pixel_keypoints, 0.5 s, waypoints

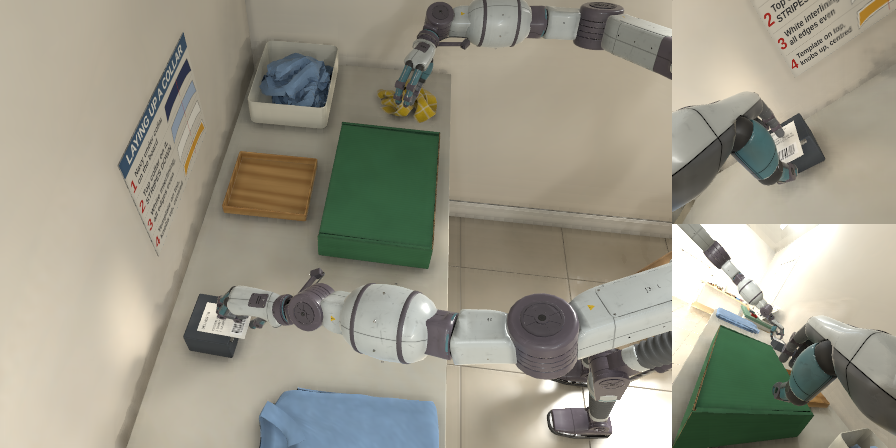R 205 -354 1629, -27 90 35, -43 21 -88, 40, tips 21 28 153, 30 88 155, 6 88 154. L -228 219 1340, -37 49 79, 91 36 20, 35, tips 21 -19 153, 22 -96 155, 9 -54 93. Base. Camera 1290, 0 -60 -80

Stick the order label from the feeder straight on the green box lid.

R584250500574312502566313498t500500501i500501500m500500500 L410609505406643504387633505t500495500i501507500m500501500
